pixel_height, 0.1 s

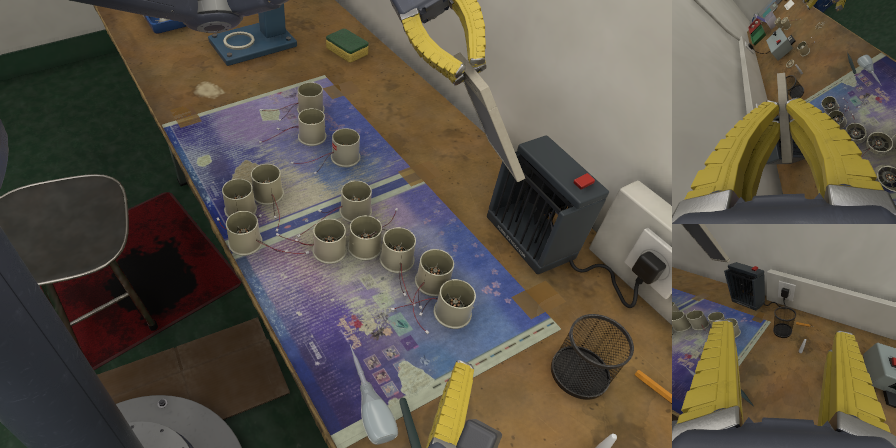R 184 539 230, 65 27 71, 74 -1 -68, 110. L 178 427 659, 43 46 -78, -86 46 -21, 7. Camera 772, 0 74 67, 100 0 0

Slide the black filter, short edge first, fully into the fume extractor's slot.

R523420233500500500500 L503063354502493518493
